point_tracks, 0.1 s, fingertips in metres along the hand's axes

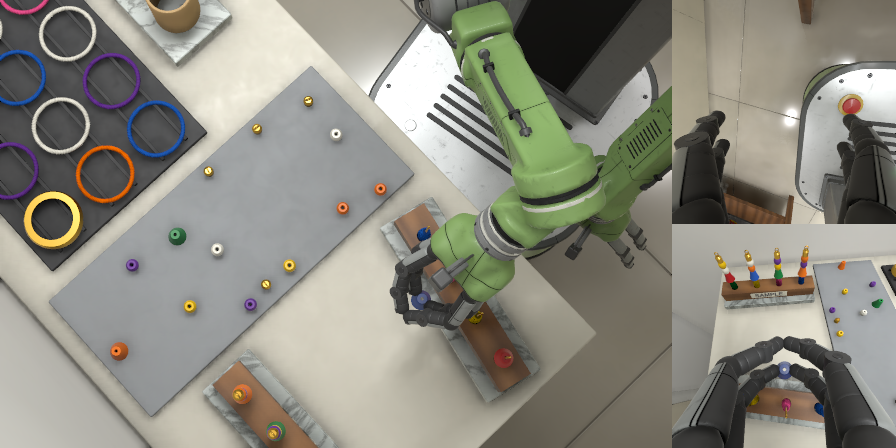R 93 90 1212, -50 51 70, -63 -77 11, 0, tips 18 -7 146, 18 6 146, -18 13 147, -18 -13 146. L 434 9 1768, 18 24 95, -79 -54 29, 126, tips 18 74 147, 18 -74 147, -18 -74 147, -18 74 147. Base. Camera 2146, 0 -14 -99
0: (478.2, 250.4, 1.128)
1: (421.7, 308.9, 1.211)
2: (410.5, 295.3, 1.213)
3 thumb: (0.018, -0.007, 0.146)
4 index: (0.018, 0.006, 0.146)
5 middle: (-0.018, 0.013, 0.147)
6 ring: (-0.018, -0.013, 0.146)
10: (599.4, 209.9, 1.654)
11: (557.9, 205.0, 1.790)
12: (633.5, 252.3, 1.747)
13 thumb: (0.018, 0.074, 0.147)
14 index: (0.018, -0.074, 0.147)
15 middle: (-0.018, -0.074, 0.147)
16 ring: (-0.018, 0.074, 0.147)
base: (0.000, 0.000, 0.000)

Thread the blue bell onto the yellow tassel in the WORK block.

0: (525.1, 250.4, 1.120)
1: (466.4, 309.9, 1.203)
2: (454.8, 296.4, 1.205)
3 thumb: (0.018, -0.005, 0.145)
4 index: (0.018, 0.003, 0.144)
5 middle: (-0.018, 0.008, 0.145)
6 ring: (-0.018, -0.006, 0.144)
10: (599.3, 209.9, 1.654)
11: (557.8, 205.0, 1.789)
12: (633.4, 252.3, 1.747)
